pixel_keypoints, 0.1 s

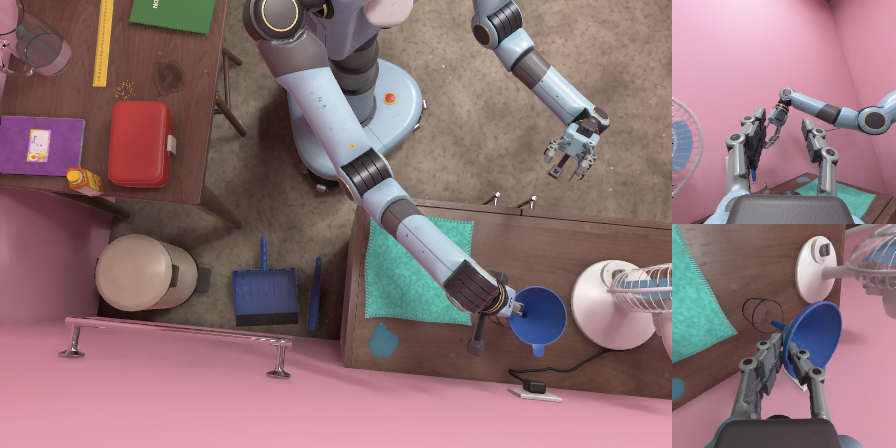R 346 167 1026, 55 28 79, 78 15 -60, 3. L 450 -117 1029, -55 48 -68, -80 -53 27, 48. Camera 2055, 0 -14 -99

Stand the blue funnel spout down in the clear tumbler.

R654608505668621503676624506 L739377500
